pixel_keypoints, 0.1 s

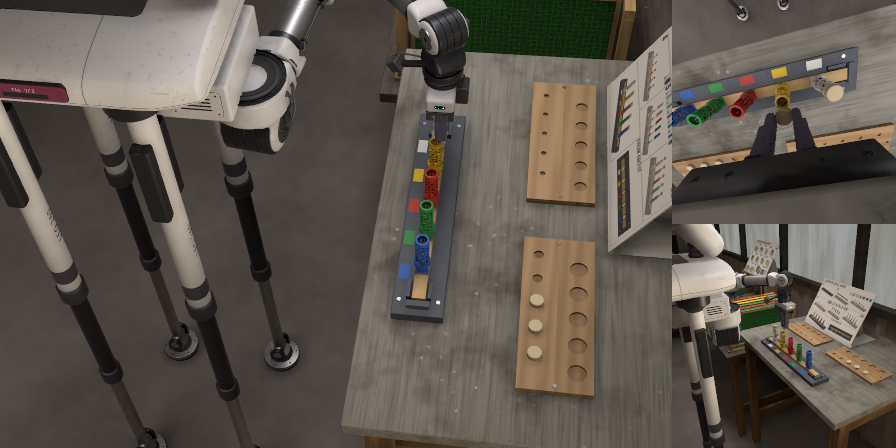R 189 -172 1809, 7 62 78, 15 -78 61, 23. Base. Camera 2352, -7 -62 -78

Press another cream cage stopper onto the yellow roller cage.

R601284502600367504601347500
